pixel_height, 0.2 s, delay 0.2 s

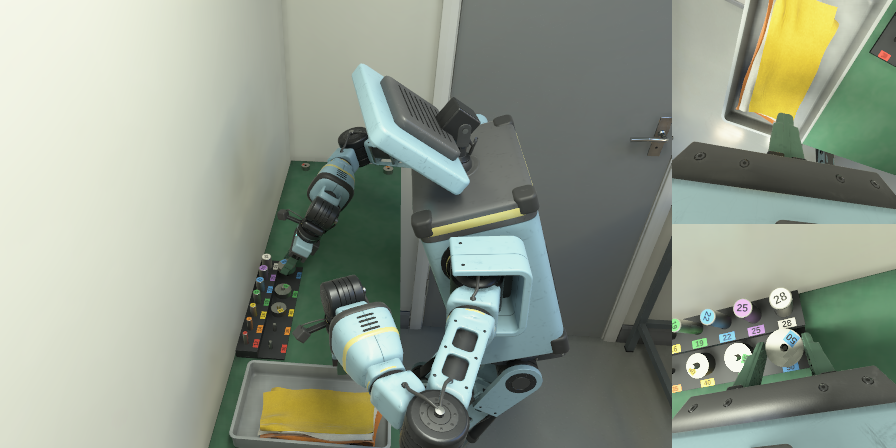R -141 1100 1269, -49 87 4, 9 1 100, 49. L 10 996 815, 0 100 0, -8 0 100, 0. Base. Camera 1148, 0 60 80, 100 0 0

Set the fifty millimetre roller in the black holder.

R286264044500500500490 L341367152 B500500500
